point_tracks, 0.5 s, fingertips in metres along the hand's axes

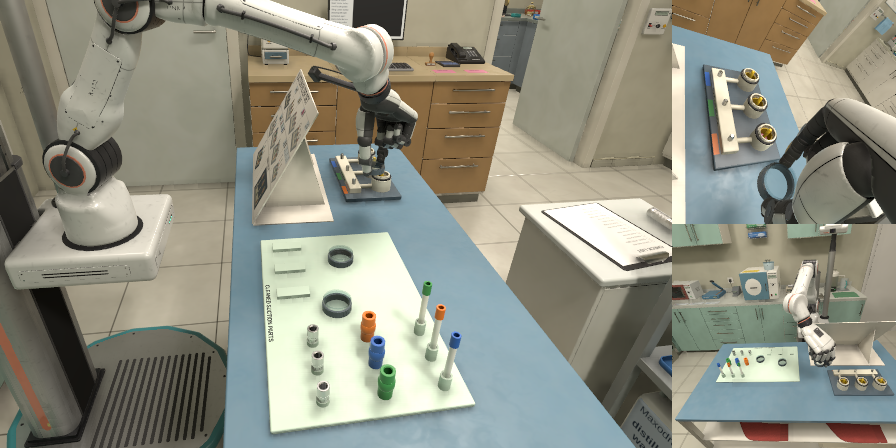R 89 -142 1016, -5 86 50, 51 -41 75, 27, tips 21 33 176, 21 100 178, 9 64 89, -15 60 80, -32 60 73. Base. Camera 541, 4 -85 -52
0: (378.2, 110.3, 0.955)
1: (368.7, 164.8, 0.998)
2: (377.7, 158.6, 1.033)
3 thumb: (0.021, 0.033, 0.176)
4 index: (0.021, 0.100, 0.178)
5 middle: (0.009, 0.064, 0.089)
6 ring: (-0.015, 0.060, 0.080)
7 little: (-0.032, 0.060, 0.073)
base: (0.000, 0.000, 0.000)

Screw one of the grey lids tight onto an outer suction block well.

0: (376.2, 92.0, 1.054)
1: (370.4, 141.8, 1.100)
2: (373.0, 137.9, 1.127)
3 thumb: (0.022, 0.048, 0.173)
4 index: (0.024, 0.085, 0.175)
6 ring: (-0.015, 0.061, 0.079)
7 little: (-0.031, 0.060, 0.072)
